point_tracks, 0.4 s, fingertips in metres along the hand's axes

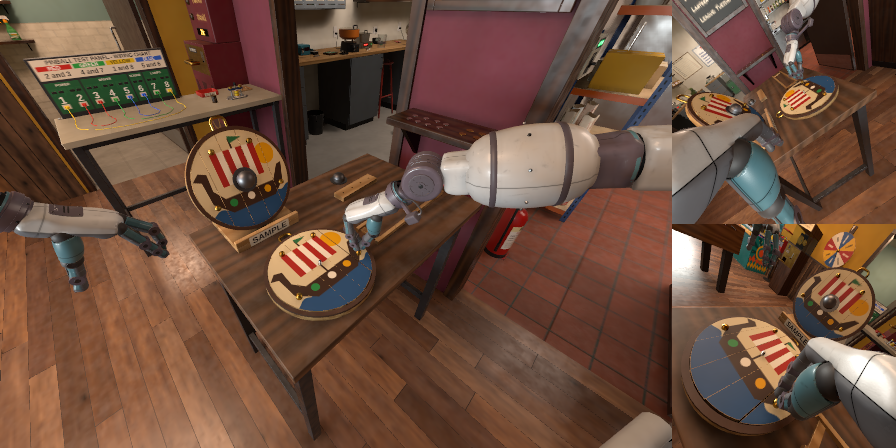R 66 54 694, 0 75 66, -93 -23 27, 0, tips 20 54 152, 30 65 155, 6 63 153. L -439 86 529, 0 75 66, -77 42 -49, 119, tips 21 14 152, 30 -130 154, 6 -130 154. Base. Head -23 41. Camera 1382, 0 -76 -65
0: (362.8, 207.6, 0.615)
1: (363.2, 243.8, 0.691)
2: (356.1, 241.9, 0.696)
3 thumb: (0.020, 0.054, 0.152)
4 index: (0.030, 0.065, 0.155)
5 middle: (0.006, 0.063, 0.153)
10: (84.8, 220.2, 0.450)
11: (79.9, 282.6, 0.495)
12: (159.1, 248.7, 0.563)
13 thumb: (0.021, 0.014, 0.152)
14 index: (0.030, -0.130, 0.154)
15 middle: (0.006, -0.130, 0.154)
base: (0.000, 0.000, 0.000)
head: (-0.398, 0.712)

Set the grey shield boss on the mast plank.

0: (362.6, 206.8, 0.617)
1: (363.1, 243.0, 0.693)
2: (356.0, 241.1, 0.698)
3 thumb: (0.024, 0.069, 0.146)
4 index: (0.029, 0.053, 0.150)
5 middle: (0.007, 0.059, 0.151)
10: (85.3, 220.4, 0.451)
11: (80.3, 282.7, 0.496)
12: (159.3, 248.9, 0.564)
